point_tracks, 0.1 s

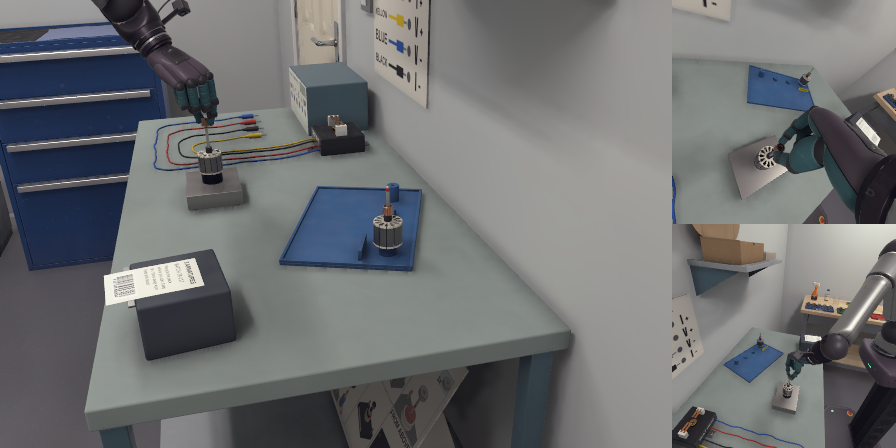R -240 -194 1179, 14 83 54, 80 22 -55, 3, tips 15 35 125, 16 61 125, 6 44 68, -10 41 61, -21 40 55. Base. Camera 469, -4 -91 -42
0: (185.4, 51.7, 1.114)
1: (198.6, 115.2, 1.185)
2: (207.3, 116.9, 1.173)
3: (0.015, 0.035, 0.125)
4: (0.016, 0.061, 0.125)
5: (0.006, 0.044, 0.068)
6: (-0.010, 0.041, 0.061)
7: (-0.021, 0.040, 0.055)
base: (0.000, 0.000, 0.000)

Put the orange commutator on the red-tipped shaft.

0: (186.0, 58.8, 1.119)
1: (199.6, 121.7, 1.189)
2: (207.2, 123.2, 1.178)
3: (0.015, 0.041, 0.123)
4: (0.016, 0.056, 0.124)
6: (-0.010, 0.041, 0.060)
